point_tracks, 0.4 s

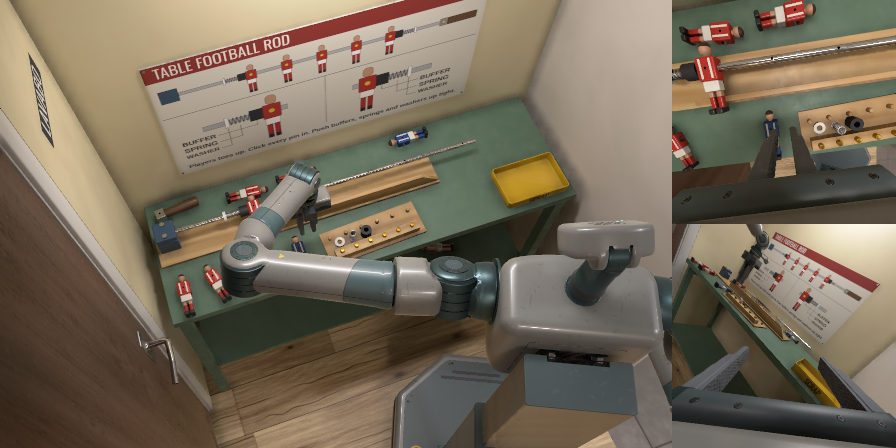R 606 92 1840, -73 -54 42, 55 -83 -11, 128. L -80 12 1897, 0 47 88, 94 -29 15, 22. Base. Camera 1791, -1 -46 -89
0: (597.5, 282.2, 1.789)
1: (542.3, 279.2, 1.848)
2: (574.0, 234.3, 1.832)
10: (304.5, 206.3, 1.791)
11: (313.5, 225.1, 1.900)
12: (299.1, 229.5, 1.893)
base: (0.000, 0.000, 0.000)

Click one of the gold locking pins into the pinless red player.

0: (597.6, 282.2, 1.789)
1: (542.3, 279.2, 1.848)
2: (574.1, 234.3, 1.832)
10: (339.8, 223.7, 1.802)
11: (347.1, 241.4, 1.911)
12: (332.9, 245.9, 1.905)
